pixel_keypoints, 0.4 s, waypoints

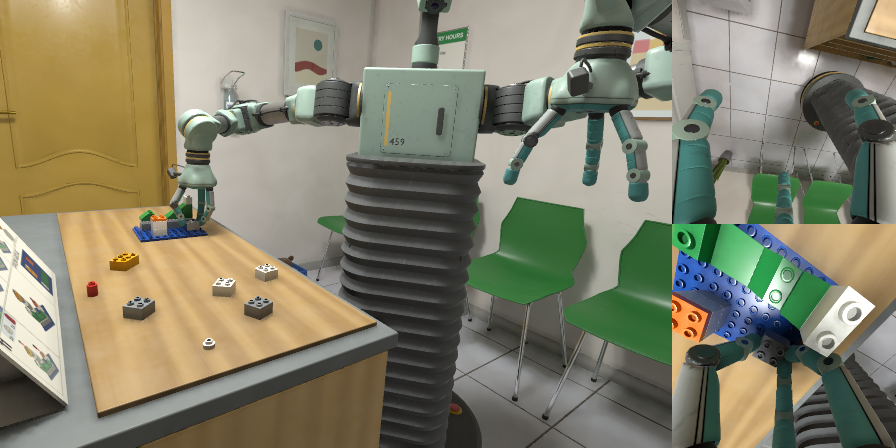R -365 -10 1040, -8 97 23, 81 -7 59, 20, tips 0 -37 147, 6 5 146, -7 5 145. L 322 -59 527, -5 97 24, -97 -10 21, 142, tips 0 82 147, 71 -41 147, -71 -41 147. Base. Camera 298, 6 -97 -23

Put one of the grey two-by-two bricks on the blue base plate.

R362429503357497506367495498t500514496i495491496m504489495 L756293501674426501806440500 B500500500
